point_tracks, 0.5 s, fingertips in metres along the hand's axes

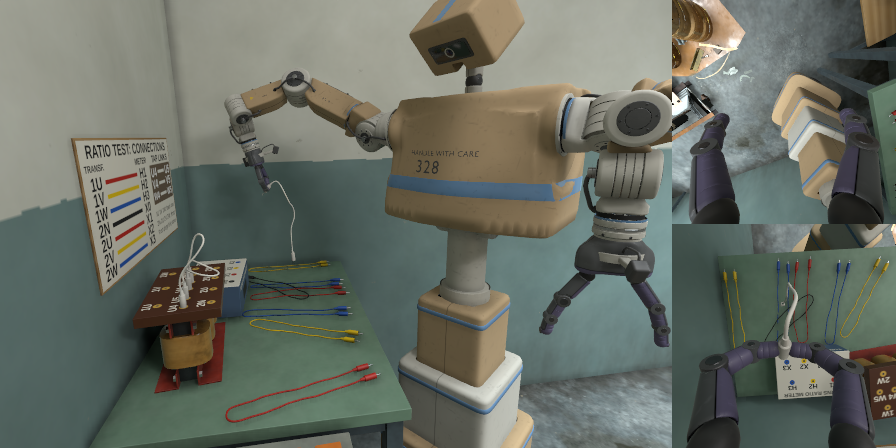R -233 -112 1266, 33 92 23, 5 22 -97, 6, tips 0 -11 129, 0 11 129. L 398 161 550, 3 97 24, -96 -4 28, 126, tips 0 75 146, 0 -74 147. Base. Camera 531, -3 -97 -23
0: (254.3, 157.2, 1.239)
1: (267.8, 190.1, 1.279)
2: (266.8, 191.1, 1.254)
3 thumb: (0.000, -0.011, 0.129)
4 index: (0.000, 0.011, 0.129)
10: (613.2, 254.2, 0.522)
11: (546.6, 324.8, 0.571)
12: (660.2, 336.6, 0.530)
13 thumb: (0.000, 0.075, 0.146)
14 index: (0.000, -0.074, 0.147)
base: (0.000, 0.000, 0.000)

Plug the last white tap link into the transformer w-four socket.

0: (254.5, 157.2, 1.240)
1: (268.0, 190.2, 1.277)
2: (267.2, 191.0, 1.257)
3 thumb: (0.000, 0.004, 0.118)
4 index: (0.000, -0.013, 0.112)
10: (613.3, 254.0, 0.522)
11: (546.6, 324.6, 0.571)
12: (660.2, 336.4, 0.530)
